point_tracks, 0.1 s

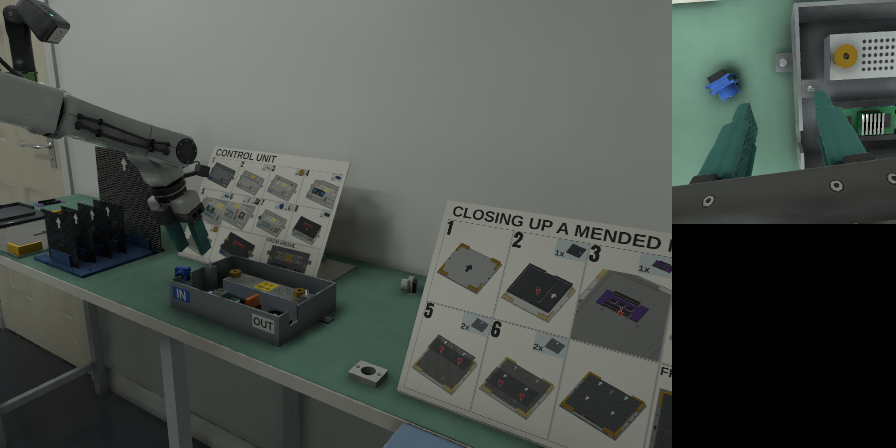R -301 44 1050, 20 84 51, 89 6 -44, 51. Base. Camera 452, 1 -96 -29
0: (170.9, 194.6, 0.989)
1: (179.0, 242.8, 1.066)
2: (204.9, 245.5, 1.035)
base: (0.000, 0.000, 0.000)

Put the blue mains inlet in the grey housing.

0: (164.2, 192.6, 1.008)
1: (164.1, 238.6, 1.085)
2: (194.3, 240.7, 1.071)
